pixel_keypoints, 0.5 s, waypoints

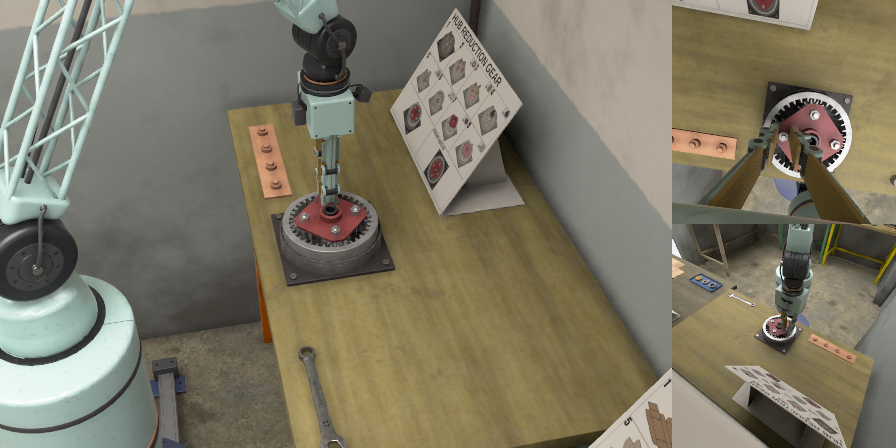R -16 -67 1681, 1 76 65, 23 63 -74, 22. Camera 1938, -1 -76 -65

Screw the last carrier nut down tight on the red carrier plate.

R489370503480440498499449507
